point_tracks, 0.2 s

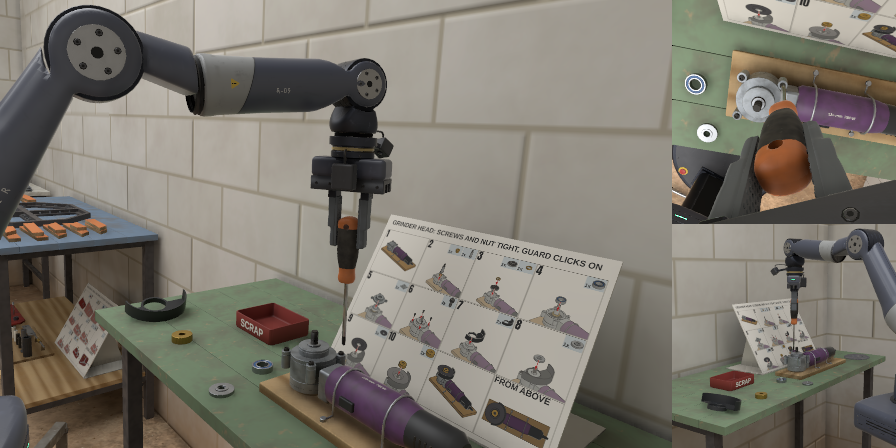R 19 22 764, -5 98 17, 94 10 -32, 31. Camera 411, 6 -98 -17
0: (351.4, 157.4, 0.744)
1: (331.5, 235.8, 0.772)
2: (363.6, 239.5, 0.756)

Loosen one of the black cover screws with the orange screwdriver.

0: (350.9, 158.3, 0.744)
1: (340.4, 237.8, 0.768)
2: (353.3, 239.3, 0.761)
